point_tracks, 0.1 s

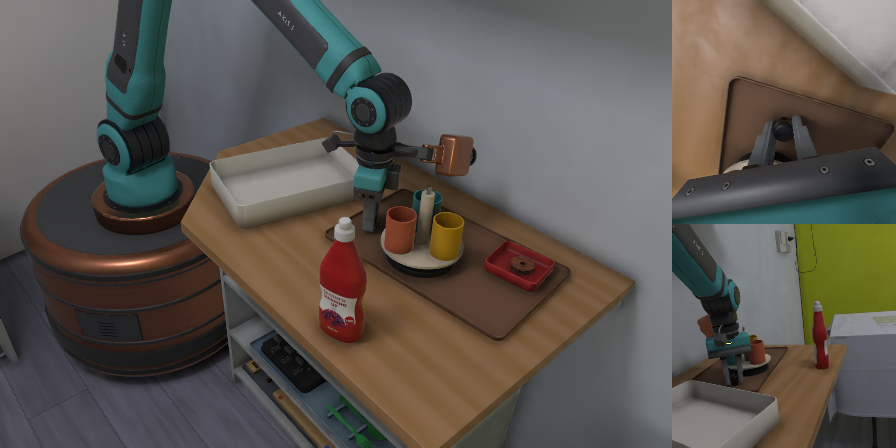R 63 -8 1042, -3 82 57, 25 -54 80, 24. Camera 1287, 2 -82 -57
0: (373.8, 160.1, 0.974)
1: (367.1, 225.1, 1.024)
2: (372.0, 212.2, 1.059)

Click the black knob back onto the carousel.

0: (376.4, 143.2, 0.953)
1: (370.8, 206.8, 1.013)
2: (373.1, 201.0, 1.029)
